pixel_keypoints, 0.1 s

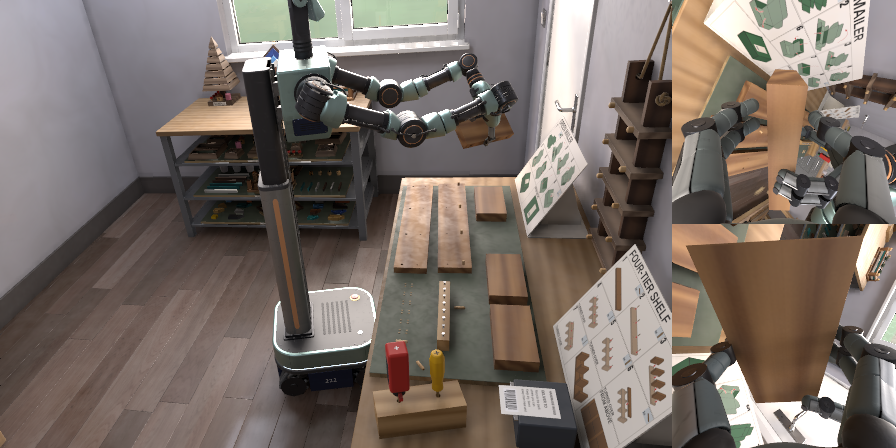R 521 -344 1901, -6 28 96, -33 -91 24, 93, tips 0 -57 146, 12 53 147, -12 53 147. L 580 -390 1941, 32 91 -26, 22 -33 -92, 54, tips 0 36 145, 12 -35 147, -12 -35 147. Base. Camera 1784, -10 -86 -51

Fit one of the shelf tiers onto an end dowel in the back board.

R653333500647374501637339499t500542494i500466496m500467496 L643304499661338501652352496t500495500i500505500m500505500 B500500500
